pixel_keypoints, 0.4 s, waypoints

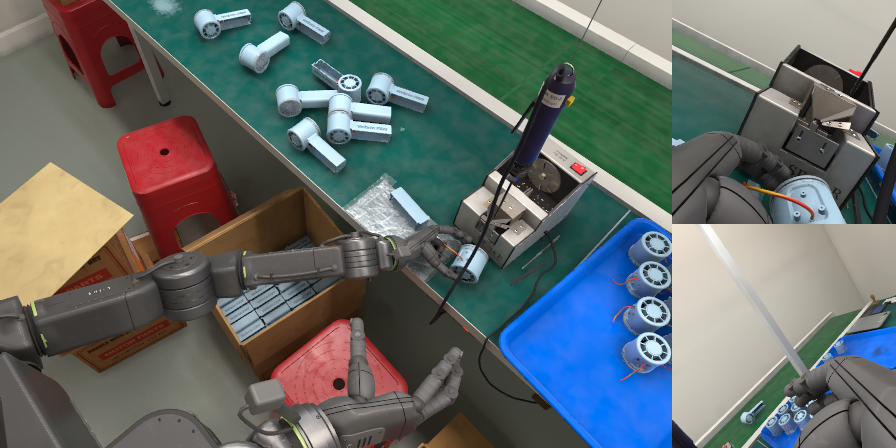R 67 118 504, 33 -64 69, 94 29 -18, 81, tips 13 -10 103, 18 89 104, 3 90 105, -11 90 102, -24 88 86. L 228 62 945, 86 48 15, -36 80 -49, 68, tips 13 1 104, 20 -80 105, 5 -80 105, -8 -34 56, -18 -33 50. Camera 870, 0 -52 -85

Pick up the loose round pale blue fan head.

R533849500519652500616701500 L567502500616575502626523498t500495500i500505500m500505500r500500500l501500500
